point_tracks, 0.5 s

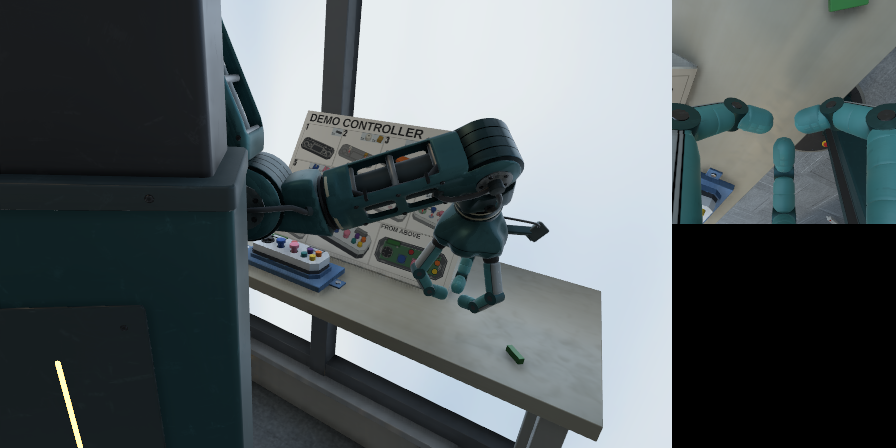R 173 111 579, -9 90 44, -48 34 -81, 20, tips 0 -19 136, 16 9 136, -16 9 136. Base. Camera 376, 6 -92 -38
0: (471.4, 225.5, 0.527)
1: (455.0, 291.3, 0.596)
2: (448.4, 304.9, 0.563)
3: (0.000, -0.019, 0.136)
4: (0.016, 0.009, 0.136)
5: (-0.016, 0.009, 0.136)
base: (0.000, 0.000, 0.000)

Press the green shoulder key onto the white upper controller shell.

0: (544.1, 262.4, 0.493)
1: (526.7, 333.0, 0.553)
2: (514.5, 345.5, 0.526)
4: (0.016, 0.010, 0.136)
